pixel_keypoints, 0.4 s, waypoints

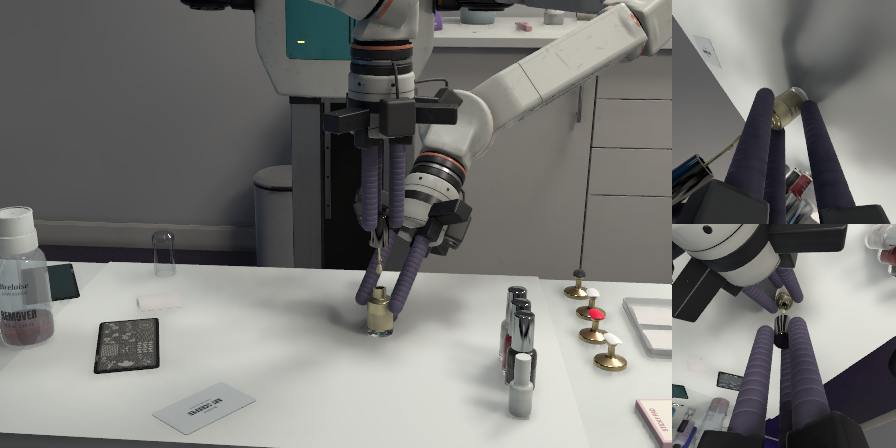R 47 -8 946, 1 95 31, 98 6 -19, 19. L 54 90 986, -39 86 -34, 39 49 78, 32. Camera 1177, 0 -95 -31

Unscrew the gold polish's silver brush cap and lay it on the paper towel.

R544323500529486499556489501 L584482500552629495540607505
